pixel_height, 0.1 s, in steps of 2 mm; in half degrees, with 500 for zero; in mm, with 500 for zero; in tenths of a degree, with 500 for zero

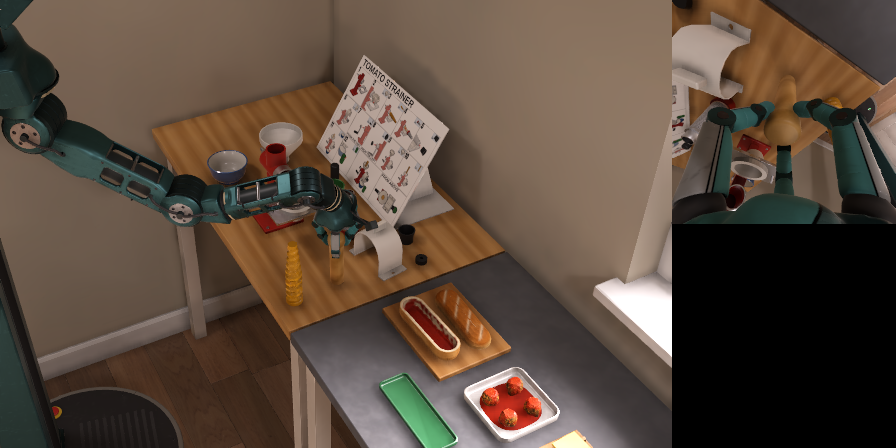R 4 1338 1570, 1 98 18, -89 9 -45, 26, tips 0 -21 152, 18 11 151, -19 11 152. Base. Camera 2335, 0 63 78, 100 0 0

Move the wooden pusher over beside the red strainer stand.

R335235511500500500485t500520490i475486485m526485484 B500500500
